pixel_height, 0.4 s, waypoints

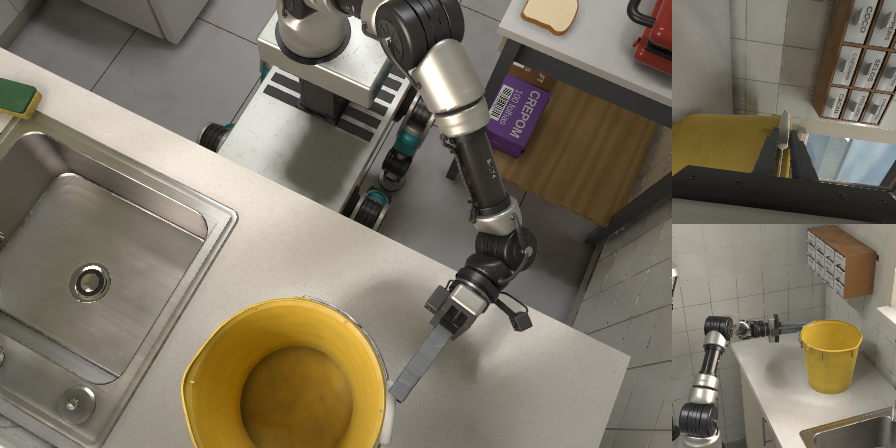R 94 889 48, -62 1 -78, -1 -100 0, 20. Camera 1139, 0 95 32, 100 0 0

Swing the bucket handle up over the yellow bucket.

R395388300496506462499
